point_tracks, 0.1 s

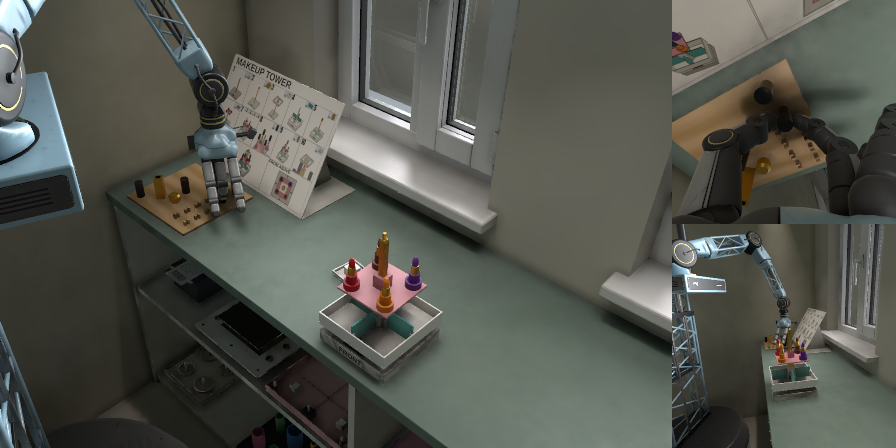R -288 -90 1739, 1 83 56, 29 53 -79, 18, tips 0 -21 176, 30 125 157, 0 21 178, -30 121 160. Base. Camera 1009, 0 -80 -59
0: (214.9, 144.2, 1.672)
1: (218.7, 183.2, 1.754)
2: (221.1, 190.7, 1.724)
3: (0.000, -0.021, 0.176)
4: (0.030, 0.125, 0.157)
5: (0.000, 0.021, 0.178)
6: (-0.030, 0.121, 0.160)
base: (0.000, 0.000, 0.000)

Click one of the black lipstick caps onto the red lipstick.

0: (214.9, 144.2, 1.672)
1: (219.2, 184.7, 1.748)
2: (220.6, 189.1, 1.730)
3: (0.000, -0.014, 0.173)
4: (0.030, 0.123, 0.159)
5: (0.000, 0.010, 0.174)
6: (-0.030, 0.123, 0.158)
